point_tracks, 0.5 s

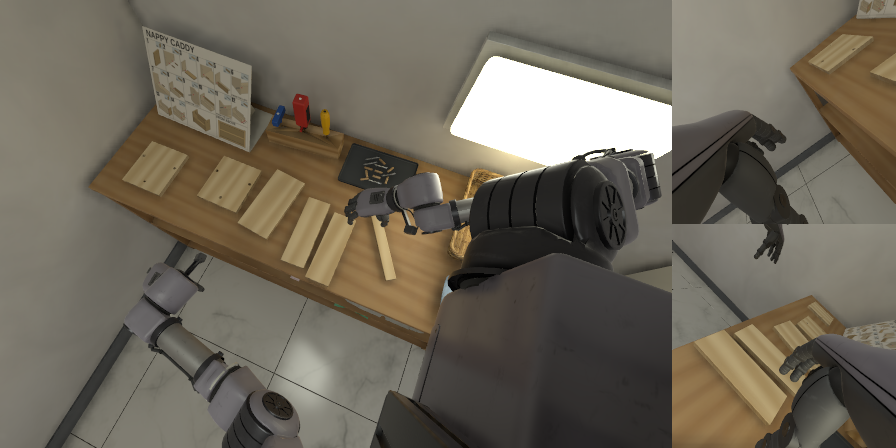R 89 -7 834, 0 36 93, -99 -16 6, 77, tips 15 1 125, 25 93 126, 5 93 125, -15 94 122, -38 94 107. L -419 152 793, 0 36 93, 92 36 -14, 96, tips 15 12 123, 26 -105 124, 5 -106 125, -16 -106 122, -40 -102 103. Base. Head -67 69. Camera 1717, 0 -36 -93
0: (371.0, 202.6, 0.722)
1: (383.2, 223.1, 0.831)
2: (349.3, 217.7, 0.837)
3: (0.015, 0.001, 0.125)
4: (0.025, 0.093, 0.126)
5: (0.005, 0.093, 0.125)
6: (-0.015, 0.094, 0.122)
7: (-0.038, 0.094, 0.107)
10: (155.0, 269.7, 0.681)
11: (198.8, 287.4, 0.785)
12: (162.4, 270.7, 0.802)
13: (0.015, 0.012, 0.123)
14: (0.026, -0.105, 0.124)
15: (0.005, -0.106, 0.125)
16: (-0.016, -0.106, 0.122)
17: (-0.040, -0.102, 0.103)
base: (0.000, 0.000, 0.000)
head: (-1.172, 1.205)

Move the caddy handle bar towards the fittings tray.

0: (383.5, 216.3, 0.768)
1: (390.8, 230.8, 0.881)
2: (363.6, 231.8, 0.880)
3: (0.015, 0.010, 0.125)
4: (0.024, 0.087, 0.126)
5: (0.005, 0.084, 0.125)
6: (-0.014, 0.084, 0.122)
7: (-0.036, 0.086, 0.109)
10: (155.1, 269.8, 0.682)
11: (198.8, 287.4, 0.786)
12: (162.5, 270.8, 0.802)
